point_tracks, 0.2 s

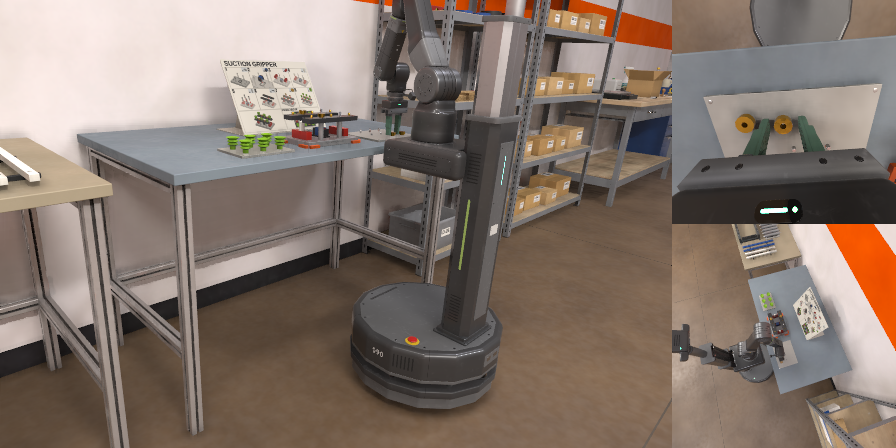R 223 -365 1927, -5 94 33, -71 20 -68, 40. Base. Camera 1153, 5 -94 -33
0: (394.1, 99.5, 1.888)
1: (396.2, 130.1, 1.948)
2: (386.6, 131.2, 1.907)
base: (0.000, 0.000, 0.000)

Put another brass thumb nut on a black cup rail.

0: (394.0, 99.5, 1.888)
1: (393.0, 130.5, 1.935)
2: (389.8, 130.8, 1.921)
